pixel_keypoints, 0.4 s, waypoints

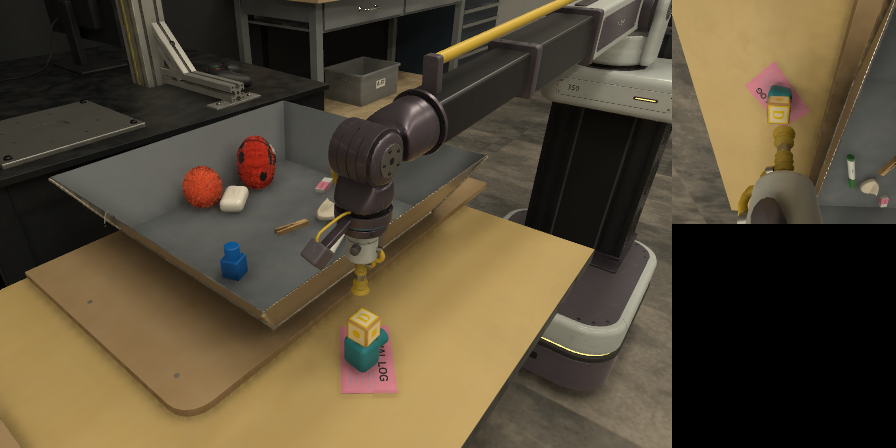R 32 87 640, -1 86 51, -93 -20 32, 40. Camera 519, -1 -85 -52

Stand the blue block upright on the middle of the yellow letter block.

R511392550513533514472512508
